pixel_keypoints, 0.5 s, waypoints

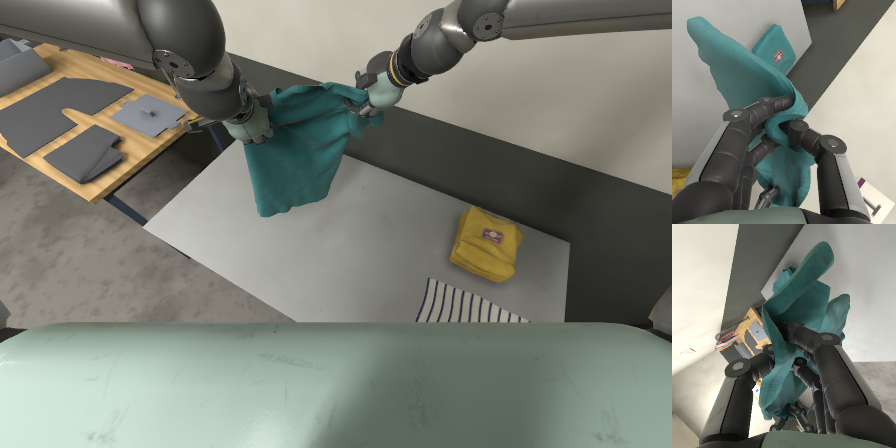R 49 -284 558, -42 -11 90, 25 94 23, 0, tips 0 2 140, 23 -5 141, 0 15 150, -23 -1 144. L -169 -217 519, -9 -22 97, -25 -94 -24, 0, tips 0 1 141, 23 -1 144, 0 -16 149, -23 2 142. Base. Head 0 60. Camera 1646, 0 -49 -87

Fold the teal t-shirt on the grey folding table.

R549282503518308504520322504t500512493i500500500m500478490r500494497 L407328508421344508423353505t500486491i500506497m500521491r500501500 B500500500 E500499
